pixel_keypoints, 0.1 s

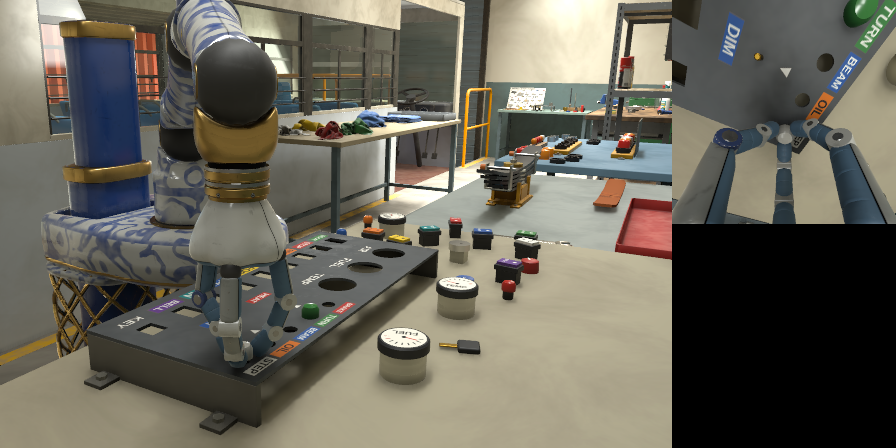R -93 119 581, -2 97 24, 85 14 -51, 16, tips 0 -15 146, 14 8 146, -14 8 146. Base. Camera 322, 1 -97 -24

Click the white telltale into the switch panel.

R402505501396677495414686507t500500500i499499500m500499499 B500500500
